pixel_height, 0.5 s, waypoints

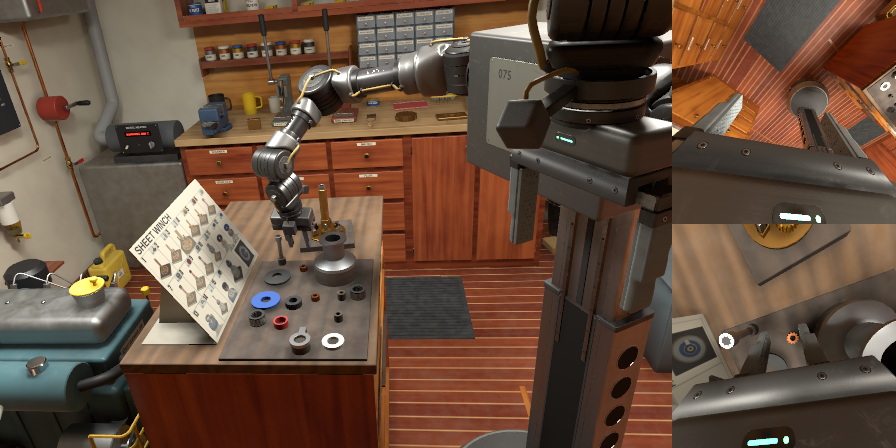R -162 681 1271, 7 95 31, 98 0 -22, 41. L 177 228 363, 0 100 0, -39 0 92, 110. Base. Camera 771, -4 44 89, 100 9 0

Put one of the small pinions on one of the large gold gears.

R301255057506501498500 L572257543 B500500500
